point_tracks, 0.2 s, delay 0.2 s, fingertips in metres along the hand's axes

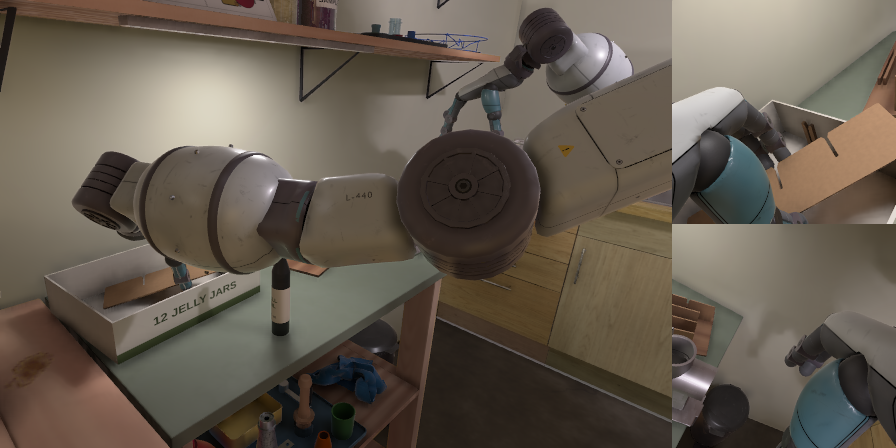R 317 -201 999, -5 94 34, -66 -29 69, 119, tips 21 -14 152, 30 130 154, 6 130 155. L -281 83 778, 13 83 54, 36 47 -81, 56, tips 22 -20 153, 30 -96 154, 6 -97 154. Base. Camera 408, 5 -94 -34
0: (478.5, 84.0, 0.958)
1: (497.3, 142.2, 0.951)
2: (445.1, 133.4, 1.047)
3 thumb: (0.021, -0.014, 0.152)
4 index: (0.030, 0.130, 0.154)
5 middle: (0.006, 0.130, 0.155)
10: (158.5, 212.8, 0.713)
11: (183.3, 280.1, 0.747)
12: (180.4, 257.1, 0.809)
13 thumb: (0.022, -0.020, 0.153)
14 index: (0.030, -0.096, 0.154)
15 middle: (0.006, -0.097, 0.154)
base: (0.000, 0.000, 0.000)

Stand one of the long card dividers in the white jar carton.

10: (164.0, 196.0, 0.713)
11: (183.3, 264.2, 0.745)
12: (179.4, 248.0, 0.795)
13 thumb: (0.022, -0.032, 0.152)
14 index: (0.030, -0.089, 0.153)
15 middle: (0.006, -0.092, 0.153)
